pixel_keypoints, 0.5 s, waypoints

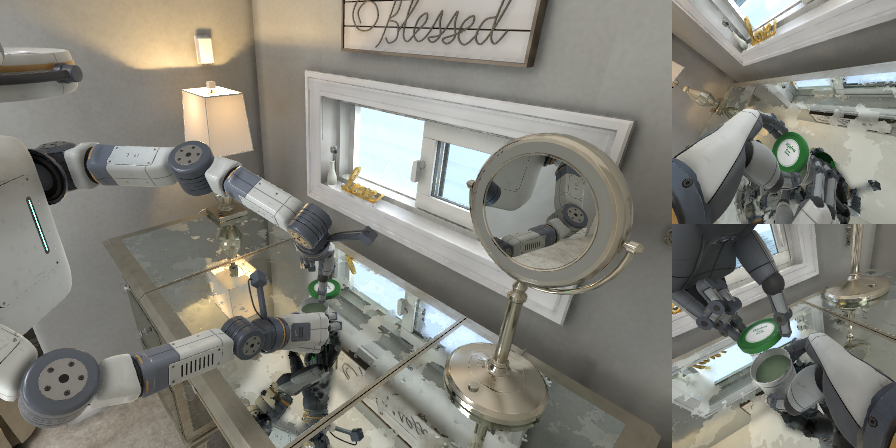R -47 211 873, 5 16 99, 100 -1 -5, 53, tips 15 12 125, 23 82 125, 6 79 125, -10 40 62, -20 40 56. L -25 131 852, -1 89 45, -5 45 -89, 64, tips 14 -7 124, 23 -86 125, 6 -86 125, -10 -43 56, -22 -42 51. Camera 602, 1 -89 -45

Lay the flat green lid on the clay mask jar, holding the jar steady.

R471651501464642500491644501t502537490i499479497m499481495r500501495l500501497 L482525502481612510484584495t503464493i499522497m500515497r500501501l500500500
